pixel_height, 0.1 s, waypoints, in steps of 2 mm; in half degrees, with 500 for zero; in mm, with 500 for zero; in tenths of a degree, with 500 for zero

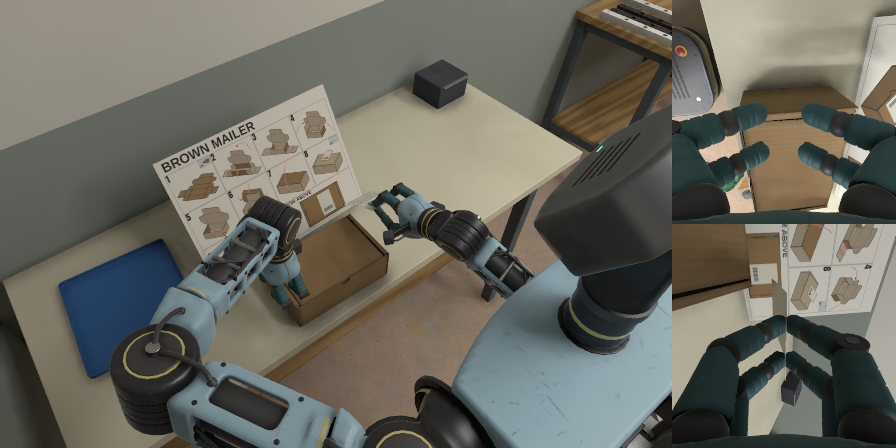R 87 756 711, -53 41 74, -24 -91 33, 0, tips 19 -4 130, 19 8 130, -19 7 130, -19 -5 130. L -127 807 546, -9 99 13, -57 -15 81, 23, tips 19 20 109, 19 -19 109, -19 -19 109, -19 19 109. Base. Camera 1720, -1 75 66, 100 2 0

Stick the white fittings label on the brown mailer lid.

R368214482500496500501t500508496i500485492m500484491r500514493 L275280456500499500499t500499500i500500500m500500500r500500501 B500500500
